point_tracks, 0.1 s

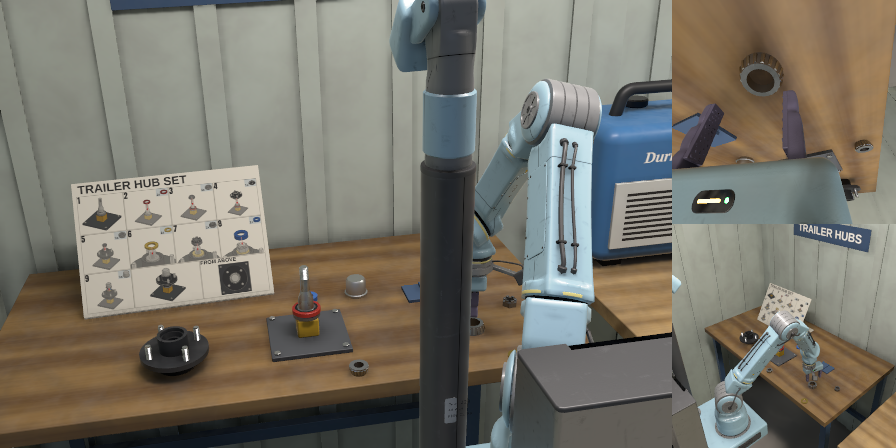R 273 170 1435, 4 92 39, -11 39 -92, 67. Base. Camera 791, -4 -92 -39
0: (474.2, 253.9, 1.388)
1: (470.6, 298.0, 1.474)
2: (473.6, 319.7, 1.395)
base: (0.000, 0.000, 0.000)

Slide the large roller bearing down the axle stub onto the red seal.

0: (474.0, 256.7, 1.391)
1: (470.6, 301.0, 1.475)
2: (473.5, 321.9, 1.399)
